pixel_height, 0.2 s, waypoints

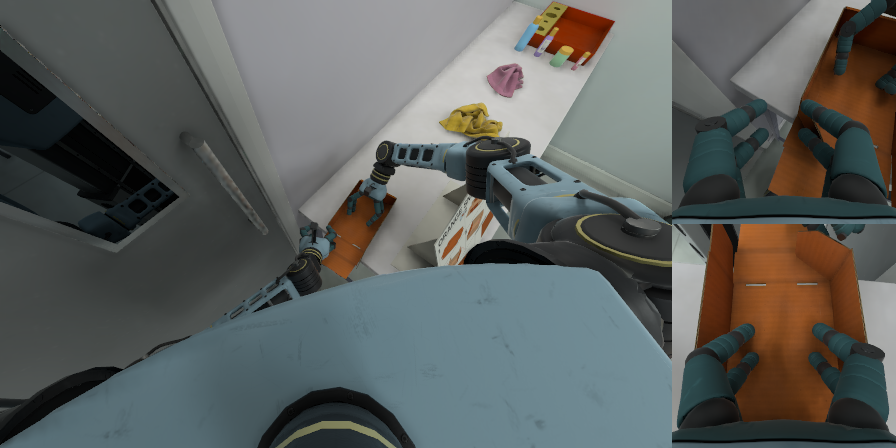R 87 690 342, -34 77 -53, -84 0 55, 59, tips 19 -38 131, 19 37 131, -19 37 131, -19 -38 131. L -51 665 269, 10 64 76, 99 0 -13, 34, tips 18 25 131, 19 -25 131, -19 -26 131, -19 25 131. Base. Head -17 66. Camera 718, 0 91 41, 100 0 0

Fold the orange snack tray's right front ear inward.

R360216018499500500500t500500500i500500500m500509501r500503500 L329225047500500500501t500500500i500500500m500501500r500501500 B500500500 E501499
